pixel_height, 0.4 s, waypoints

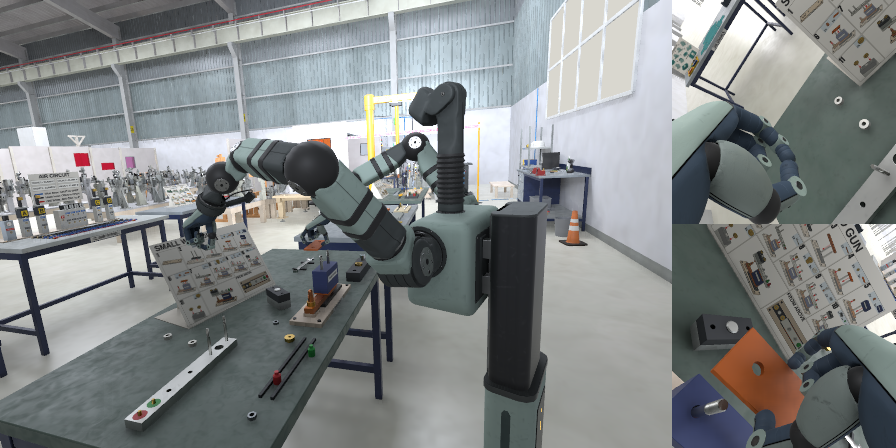R -91 309 1205, 0 100 0, -96 0 29, 29, tips 13 12 92, 13 69 92, 5 38 53, -9 36 47. L -330 207 818, -1 100 1, 90 1 -44, 0, tips 14 -34 90, 17 -43 91, 6 -37 57, -8 -35 51. Base. Camera 518, -1 19 98, 100 6 0

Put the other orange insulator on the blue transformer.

R315245209500500500485t500511497i502487497m500500500r500500500 L205250312500500500500t501499500i500502499m500500500r500500500 B500500500
